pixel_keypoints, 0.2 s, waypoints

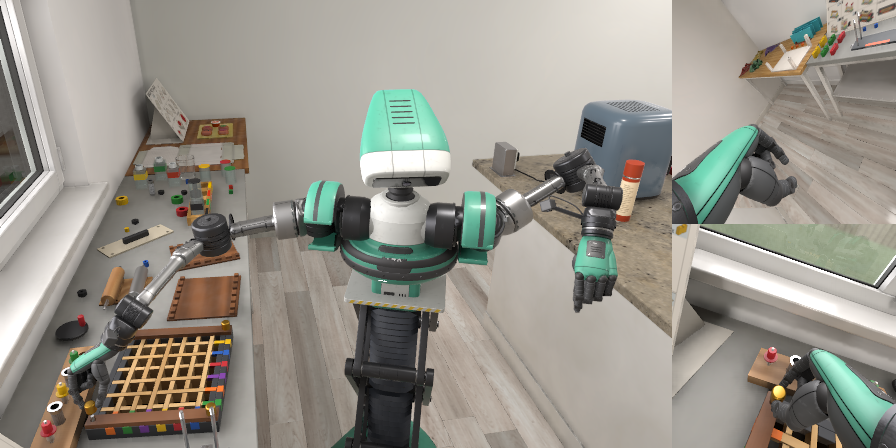R -541 392 1170, 4 99 10, -100 4 -6, 9, tips 15 29 124, 15 63 125, 6 45 63, -10 42 56, -22 41 51. L 500 160 1101, 1 90 44, 35 -42 84, 10, tips 15 -29 124, 15 -64 125, 7 -44 74, -10 -40 66, -22 -39 60. Base. Camera 962, -1 -90 -44

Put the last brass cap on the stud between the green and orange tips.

R250687501260765500250767501t500509498i501491498m500500500r500499501l501500500 L750539500738607502739621498t500500500i500500500m500500499r500500499l500500500 B500500500
